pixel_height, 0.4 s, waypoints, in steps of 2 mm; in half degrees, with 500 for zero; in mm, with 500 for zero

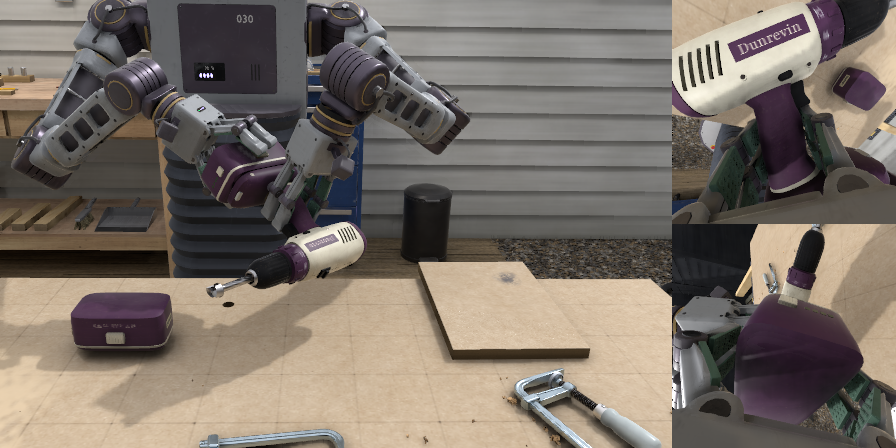R -127 269 916, 81 53 -26, -45 83 33, 104. L -65 321 884, -40 91 10, -67 -22 -71, 46. Camera 1324, 1 36 93, 100 -2 0

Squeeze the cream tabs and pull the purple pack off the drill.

R252173528499500499460 L290209504499500501491
